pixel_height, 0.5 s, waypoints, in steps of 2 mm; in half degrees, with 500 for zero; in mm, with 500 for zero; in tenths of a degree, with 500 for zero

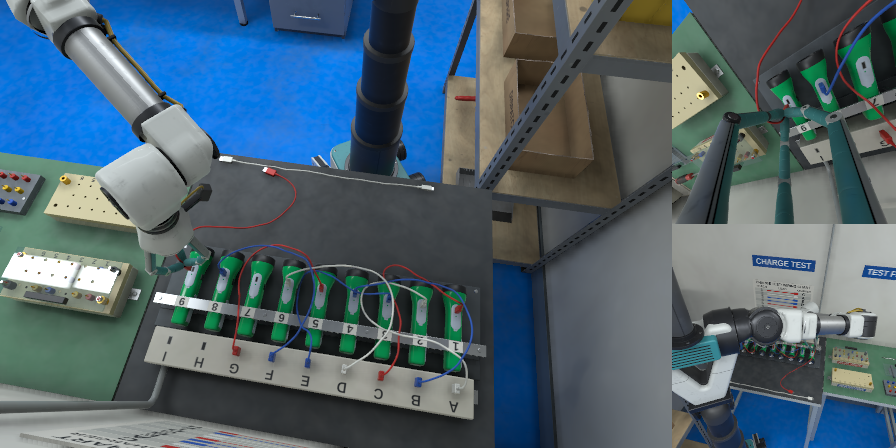R -291 691 242, -18 98 1, 35 8 -93, 1, tips 0 -5 200, 6 3 199, -7 5 200. Base. Camera 1594, 0 91 42, 100 0 0

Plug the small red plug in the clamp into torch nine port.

R185260447500498506500t500508497i491496496m511492495 B500500500
